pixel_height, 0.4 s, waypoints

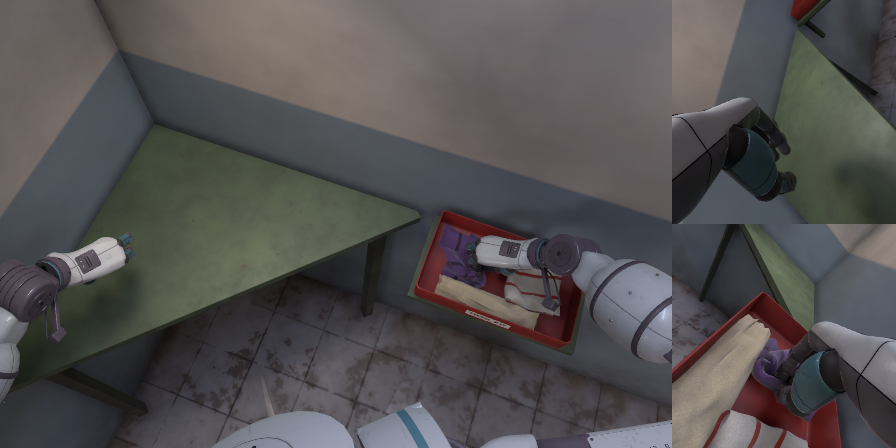R 343 1256 490, 0 98 18, -92 -7 39, 2, tips 23 50 151, 30 72 154, 6 72 153. L -480 1114 450, -27 87 42, -84 0 -54, 28, tips 21 -34 153, 30 -82 154, 6 -82 154. Base. Camera 1286, 0 90 43, 100 0 0

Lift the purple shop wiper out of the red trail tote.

R485263032500501500498t501518493i499484494m500492497 L107258171500500500499t500500500i500500500m500500500 B500500500
